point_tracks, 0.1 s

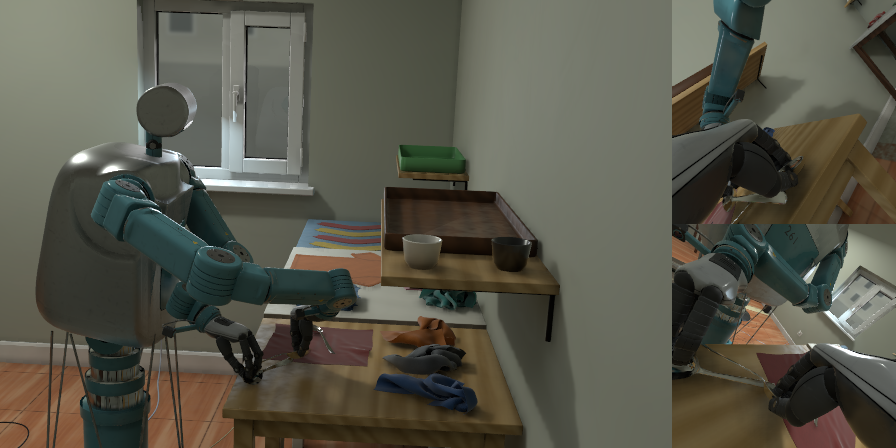R -83 283 1871, -14 94 32, -46 -35 82, 0, tips 16 35 123, 20 48 124, 4 49 124. L -192 321 1787, 36 93 -3, -81 33 48, 0, tips 15 -38 124, 21 -52 125, 5 -54 124. Base. Camera 710, 4 -98 -21
0: (305.2, 299.9, 1.832)
1: (300.3, 350.1, 1.862)
2: (296.6, 345.9, 1.879)
3: (0.016, 0.035, 0.123)
4: (0.020, 0.048, 0.124)
5: (0.004, 0.049, 0.124)
10: (226.4, 319.7, 1.791)
11: (242.9, 372.7, 1.792)
12: (249.9, 370.4, 1.782)
13: (0.015, -0.038, 0.124)
14: (0.021, -0.052, 0.125)
15: (0.005, -0.054, 0.124)
base: (0.000, 0.000, 0.000)

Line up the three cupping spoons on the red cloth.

0: (311.3, 297.5, 1.837)
1: (305.1, 347.2, 1.868)
2: (301.6, 342.9, 1.885)
3: (0.016, 0.044, 0.121)
4: (0.020, 0.041, 0.121)
5: (0.005, 0.046, 0.123)
10: (226.4, 319.8, 1.791)
11: (242.8, 372.8, 1.791)
12: (249.8, 370.5, 1.782)
13: (0.015, -0.047, 0.122)
14: (0.021, -0.046, 0.123)
15: (0.005, -0.053, 0.124)
